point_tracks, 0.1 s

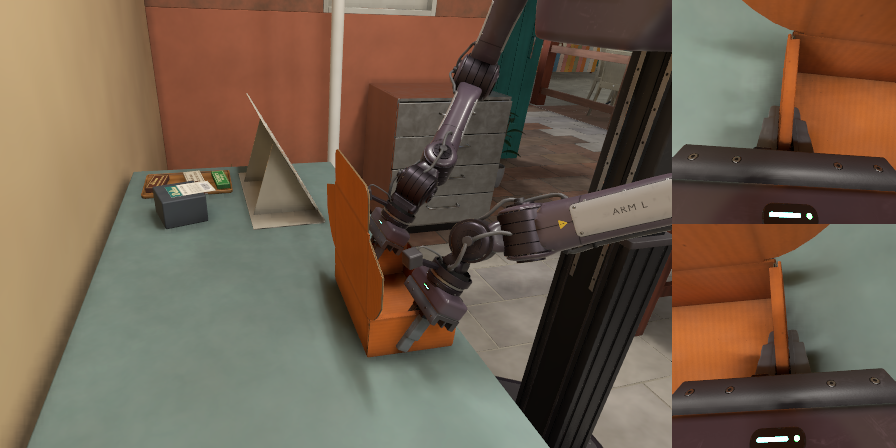R 58 91 956, -51 81 28, -23 -44 87, 10. L 113 196 754, -50 82 29, -24 -45 86, 10. Base. Camera 1314, 4 -89 -45
0: (392.2, 219.9, 0.922)
1: (363.8, 269.1, 0.944)
2: (360.0, 261.9, 0.969)
10: (441.6, 283.6, 0.720)
11: (398.2, 332.9, 0.767)
12: (404.8, 344.9, 0.741)
base: (0.000, 0.000, 0.000)

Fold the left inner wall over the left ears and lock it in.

0: (392.9, 222.7, 0.926)
1: (363.9, 271.3, 0.947)
2: (360.1, 264.1, 0.972)
10: (442.2, 287.1, 0.724)
11: (397.9, 335.6, 0.770)
12: (404.0, 347.1, 0.745)
